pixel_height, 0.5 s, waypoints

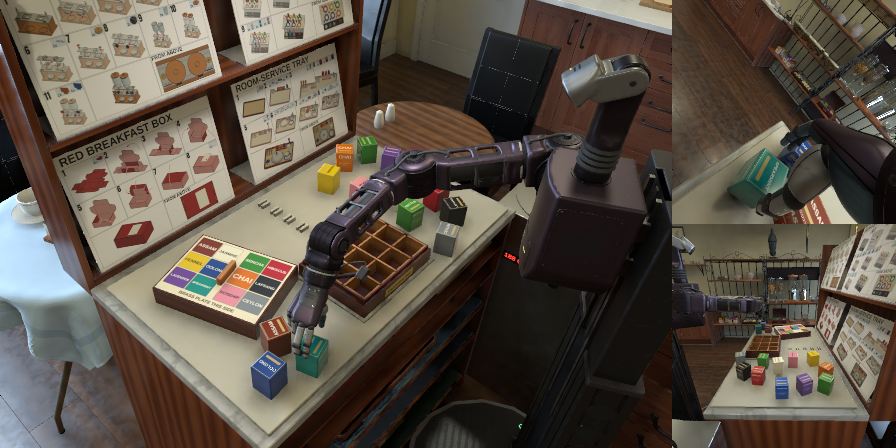R -20 888 713, 0 100 0, -42 1 -91, 68, tips 13 -1 104, 20 79 106, 6 80 105, -9 34 55, -18 33 50. Base. Camera 994, 2 64 77, 100 -3 0

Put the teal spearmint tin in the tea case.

R310347072500500500476t500512500i500490500m500489500r500500500l500500500 B500500500
